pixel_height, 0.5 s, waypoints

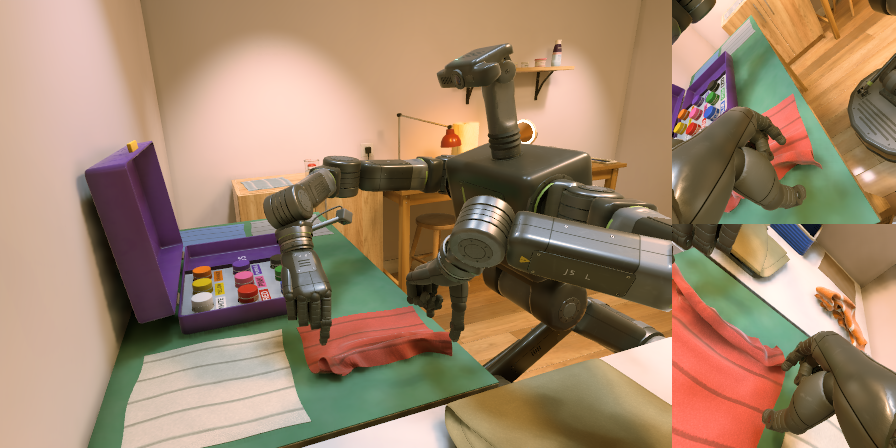R -48 386 607, 0 100 -1, 31 -1 -95, 36, tips 15 9 125, 15 78 126, 6 43 75, -10 40 66, -22 40 60. L 160 368 586, 0 100 1, 31 1 -95, 38, tips 15 -9 125, 15 -81 125, 6 -44 74, -10 -41 66, -22 -39 60. Base. Camera 440, -1 31 95, 100 4 0

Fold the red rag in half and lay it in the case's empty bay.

R317329051500500500493t500507500i500498500m500501500r500500501l500499500 L418304069500500500490t500492500i500505500m500500500r500501500l500499499 B500500500
